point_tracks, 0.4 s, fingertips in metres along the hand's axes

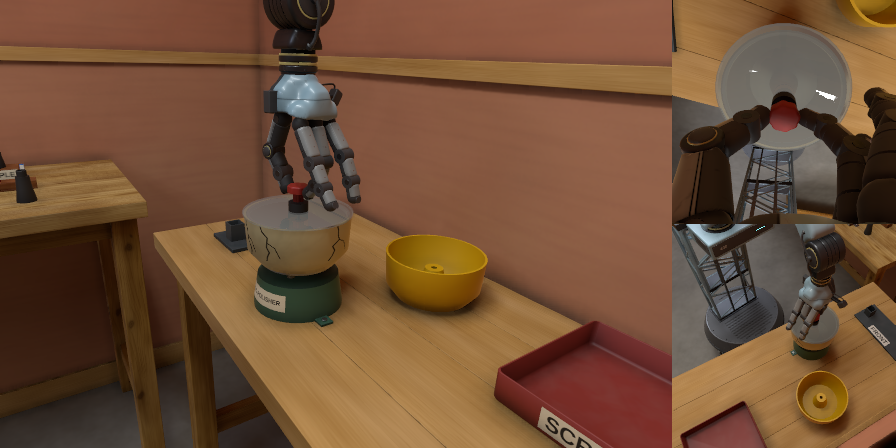R -63 -67 768, -3 94 33, 74 24 -62, 28, tips 0 -27 175, 30 96 175, 0 25 178, -30 102 174. Camera 420, 3 -94 -34
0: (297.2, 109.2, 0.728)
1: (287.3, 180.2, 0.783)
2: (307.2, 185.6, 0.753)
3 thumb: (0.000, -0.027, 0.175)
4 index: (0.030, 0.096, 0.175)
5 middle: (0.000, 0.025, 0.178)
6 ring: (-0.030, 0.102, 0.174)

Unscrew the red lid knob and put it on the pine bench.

0: (297.6, 108.6, 0.728)
1: (287.2, 182.0, 0.767)
2: (307.4, 182.3, 0.770)
3 thumb: (0.000, -0.008, 0.169)
4 index: (0.030, 0.094, 0.176)
5 middle: (0.000, -0.005, 0.165)
6 ring: (-0.030, 0.109, 0.170)
